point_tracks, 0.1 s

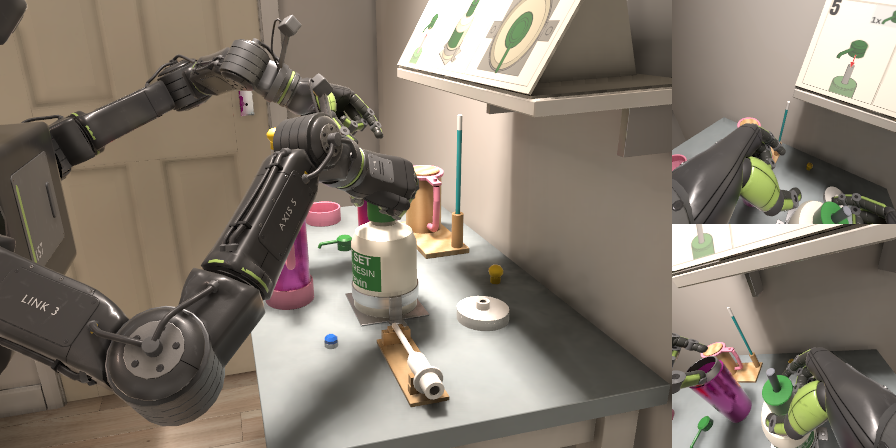R 71 -38 854, 0 39 92, 100 -6 2, 36, tips 15 11 124, 15 82 125, 6 44 72, -10 40 62, -22 40 56. L 47 -145 930, 61 77 -21, -63 31 -71, 34, tips 14 -13 124, 15 -81 126, 7 -44 74, -10 -40 66, -22 -39 59. Base. Camera 446, -5 -94 -34
0: (388.8, 158.4, 0.744)
1: (363.1, 198.5, 0.854)
2: (400.4, 196.4, 0.855)
3: (0.015, 0.011, 0.124)
4: (0.015, 0.082, 0.125)
5: (0.006, 0.044, 0.072)
6: (-0.010, 0.040, 0.062)
7: (-0.022, 0.040, 0.056)
10: (319.4, 82.4, 0.956)
11: (353.4, 137.9, 0.911)
12: (373.0, 131.4, 0.950)
13: (0.014, -0.013, 0.124)
14: (0.015, -0.081, 0.126)
15: (0.007, -0.044, 0.074)
16: (-0.010, -0.040, 0.066)
17: (-0.022, -0.039, 0.059)
base: (0.000, 0.000, 0.000)

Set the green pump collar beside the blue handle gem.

0: (361.2, 158.1, 0.751)
1: (363.8, 196.2, 0.866)
2: (398.9, 198.8, 0.846)
3: (0.015, 0.012, 0.124)
5: (0.006, 0.043, 0.074)
6: (-0.009, 0.040, 0.064)
7: (-0.021, 0.040, 0.058)
10: (319.6, 82.6, 0.956)
11: (353.6, 138.0, 0.912)
12: (373.2, 131.6, 0.950)
13: (0.015, -0.014, 0.124)
15: (0.007, -0.044, 0.075)
17: (-0.021, -0.039, 0.059)
